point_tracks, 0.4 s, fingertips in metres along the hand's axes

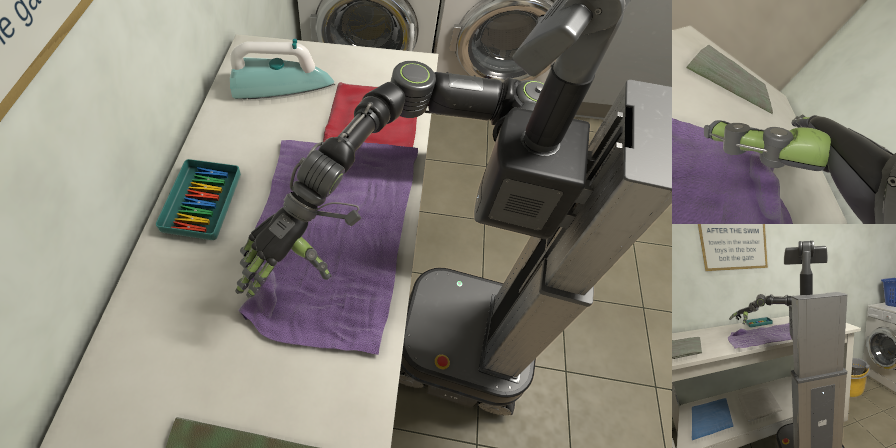R -115 94 940, -15 69 71, -67 46 -58, 83, tips 99 3 73, 28 122 97, 6 129 102, -14 78 98, -29 69 87. Camera 1560, -3 -54 -84
0: (279.3, 229.5, 0.855)
1: (294.4, 258.4, 0.970)
2: (254.3, 286.1, 0.910)
3 thumb: (0.099, 0.003, 0.073)
4 index: (0.028, 0.122, 0.097)
5 middle: (0.006, 0.129, 0.102)
6 ring: (-0.014, 0.078, 0.098)
7 little: (-0.029, 0.069, 0.087)

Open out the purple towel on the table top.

0: (285.6, 253.0, 0.917)
1: (299.7, 287.2, 1.021)
2: (257.9, 307.1, 0.960)
3 thumb: (0.109, 0.013, 0.052)
4 index: (0.028, 0.123, 0.096)
6 ring: (-0.014, 0.088, 0.099)
7 little: (-0.031, 0.084, 0.087)
